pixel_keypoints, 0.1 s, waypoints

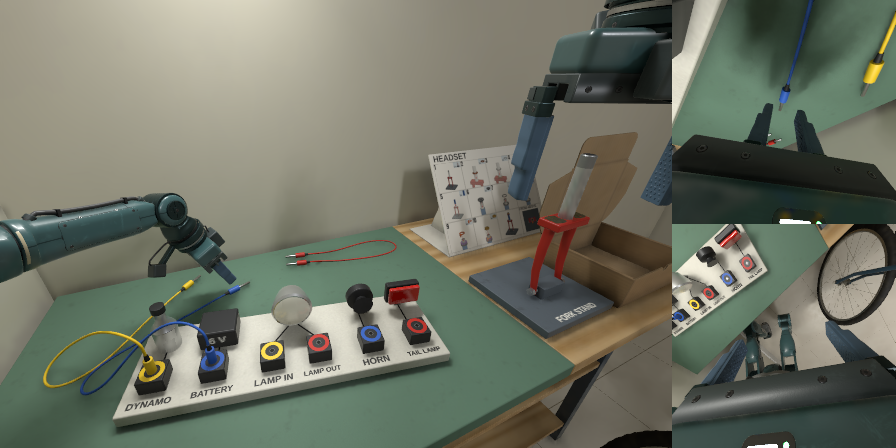R 233 -34 267, 0 89 45, 100 5 -9, 110. L -254 116 667, 28 68 68, -72 -33 62, 31. Base. Head 6 27. Camera 461, 0 -89 -45

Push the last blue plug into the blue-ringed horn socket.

R814213503677441500827448499 L358525504384567504395582504 B500500500
